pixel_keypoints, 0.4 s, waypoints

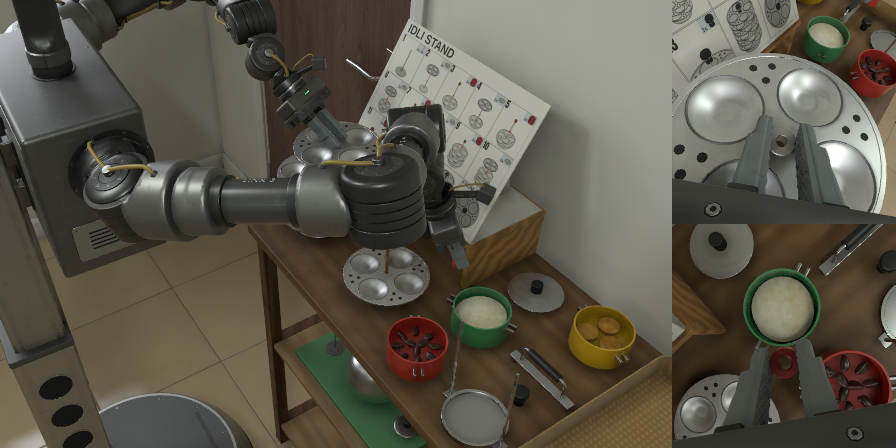R 218 56 1312, 39 68 62, 6 65 -76, 21. L 2 -167 1475, 67 73 14, -49 57 -66, 19. Base. Camera 1962, 0 -76 -65

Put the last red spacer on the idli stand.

R561407524580468523584479536 L442283538476356539483349529 B500500500
